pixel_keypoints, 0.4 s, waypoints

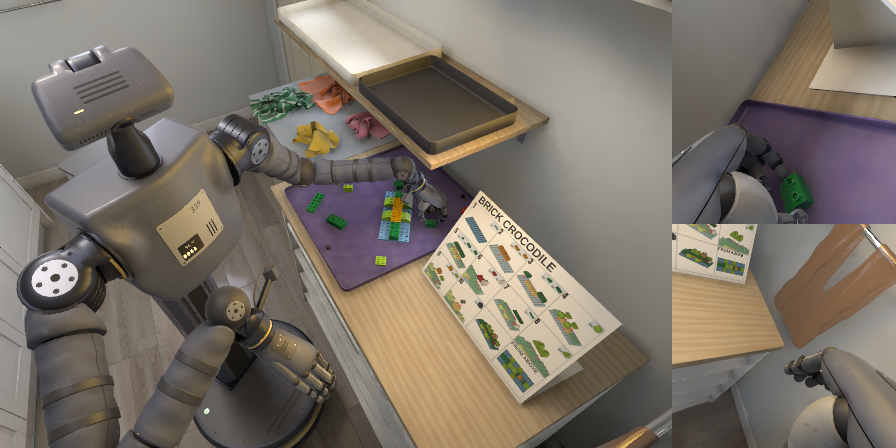R -62 285 759, 7 67 74, 92 25 -32, 96, tips 15 -12 123, 21 106 124, 4 106 125, -13 107 122, -28 104 102. L 311 -14 1263, 7 67 74, -98 -9 17, 22, tips 16 -20 125, 15 -72 126, 7 -43 74, -10 -40 66, -21 -39 60. Base. Camera 976, -7 -67 -74

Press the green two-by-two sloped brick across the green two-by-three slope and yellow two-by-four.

R458675500 L598453501590492500597493503t500496499i500505499m500500500l500500500
